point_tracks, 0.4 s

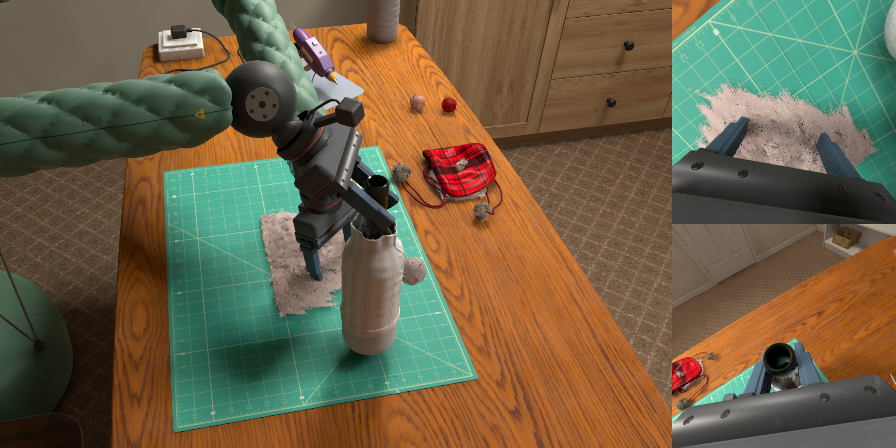R 62 -20 878, 73 60 34, -20 66 -73, 29. L -3 63 1185, 14 80 59, -59 54 -60, 88. Camera 861, 0 -74 -67
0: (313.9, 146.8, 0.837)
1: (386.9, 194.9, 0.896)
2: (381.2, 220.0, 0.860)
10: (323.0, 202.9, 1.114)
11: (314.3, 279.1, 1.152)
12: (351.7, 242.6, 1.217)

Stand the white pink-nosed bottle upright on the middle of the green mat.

0: (249.1, 145.4, 0.837)
1: (324.0, 200.6, 0.886)
2: (320.7, 210.8, 0.871)
10: (323.1, 202.8, 1.114)
11: (313.8, 279.4, 1.152)
12: (352.3, 242.0, 1.218)
